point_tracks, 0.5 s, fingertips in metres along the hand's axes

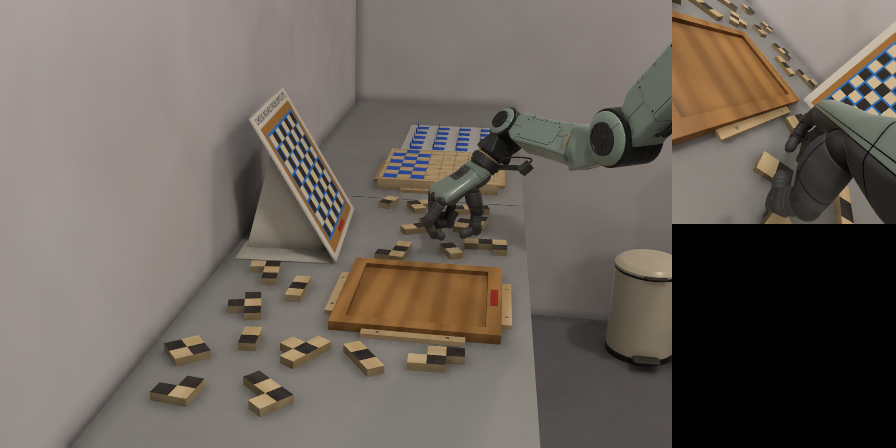R 243 33 1747, -3 94 33, -96 6 -27, 18, tips 22 31 128, 23 82 130, 8 53 89, -13 48 80. Base. Camera 660, 0 -94 -34
0: (455.2, 184.0, 1.708)
1: (458.8, 238.1, 1.752)
2: (442.3, 239.2, 1.742)
3 thumb: (0.022, 0.031, 0.128)
4 index: (0.023, 0.082, 0.130)
5 middle: (0.008, 0.053, 0.089)
6 ring: (-0.013, 0.048, 0.080)
base: (0.000, 0.000, 0.000)

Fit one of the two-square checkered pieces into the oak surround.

0: (454.4, 192.7, 1.714)
1: (458.3, 246.3, 1.759)
2: (441.3, 247.5, 1.748)
3 thumb: (0.022, 0.030, 0.128)
5 middle: (0.008, 0.053, 0.090)
